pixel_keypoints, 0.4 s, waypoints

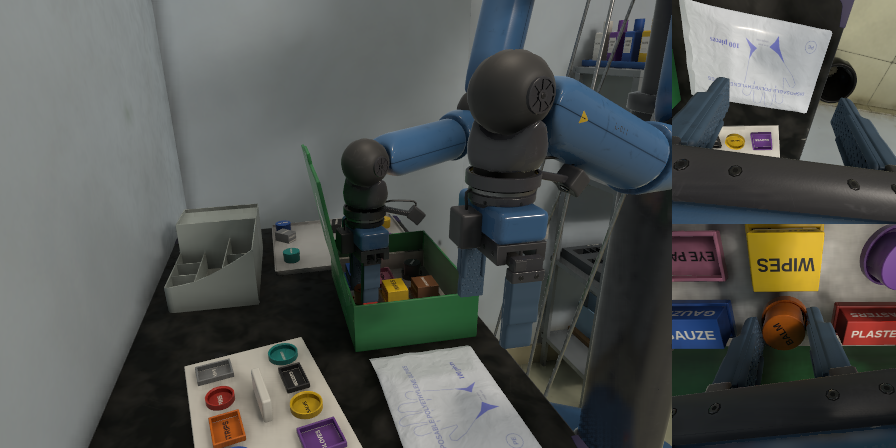R 49 112 826, 1 94 35, 32 33 -89, 41. L 166 90 510, 3 94 34, 15 33 -93, 94. Base. Camera 432, -5 -93 -35

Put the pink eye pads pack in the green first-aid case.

R527449497523537499532559497 L662464500 B500500500
